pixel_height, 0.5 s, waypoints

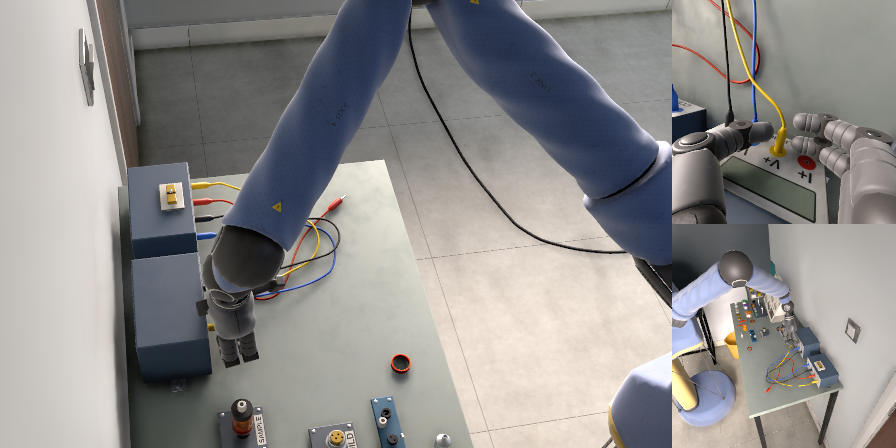R -102 1209 764, -7 96 28, 34 28 -90, 21, tips 0 -23 159, 15 20 159, -15 20 159. Base. Camera 1248, 5 77 63, 100 -6 0

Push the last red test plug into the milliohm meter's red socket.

R244315068496512503513t500495500i500508501m500507501 B500500500
